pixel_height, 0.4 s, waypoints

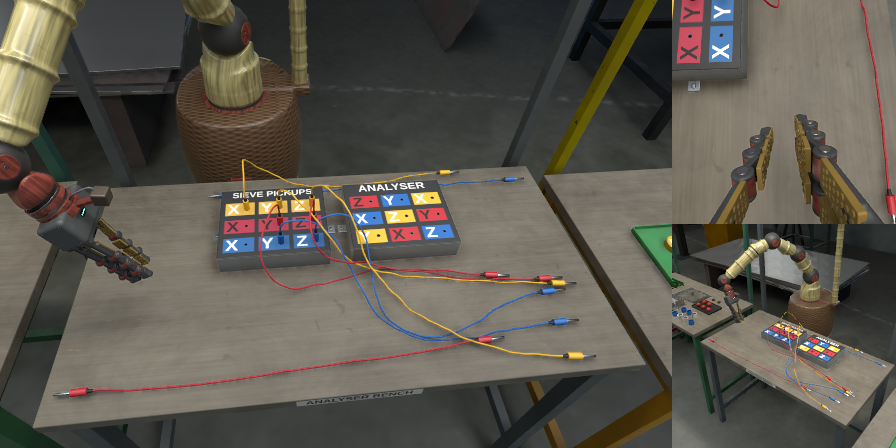R -349 667 480, 42 91 5, 12 0 -99, 24. Base. Camera 809, 2 75 66, 100 -3 0

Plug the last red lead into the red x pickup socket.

R080342119494502553500 B500500500
